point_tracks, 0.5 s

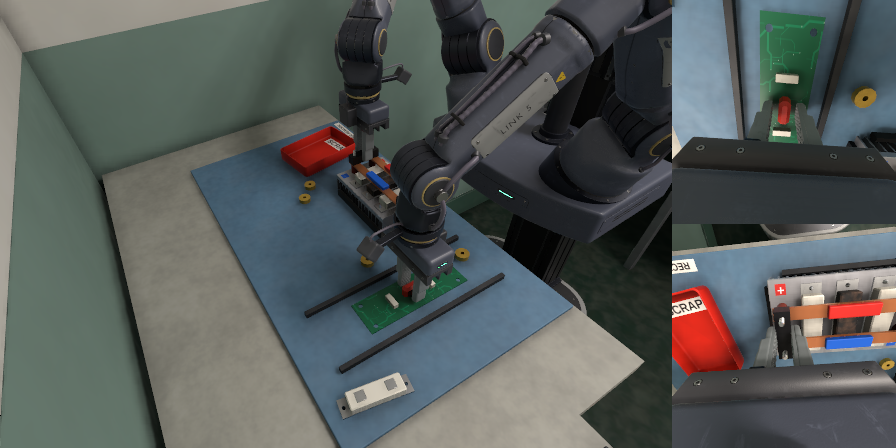R 58 -152 834, 6 73 68, 50 57 -65, 17. L 123 101 650, 6 73 68, -50 -57 65, 28. Base. Camera 551, -6 -73 -68
0: (361.9, 96.7, 0.753)
1: (358.1, 146.9, 0.846)
2: (367.6, 154.8, 0.822)
10: (416.2, 232.6, 0.568)
11: (401.4, 275.3, 0.666)
12: (419.7, 295.0, 0.634)
base: (0.000, 0.000, 0.000)

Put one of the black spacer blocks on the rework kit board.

0: (360.9, 77.3, 0.727)
1: (359.2, 133.0, 0.816)
2: (364.7, 137.1, 0.802)
10: (418.0, 202.7, 0.556)
11: (402.7, 250.7, 0.654)
12: (421.3, 269.5, 0.622)
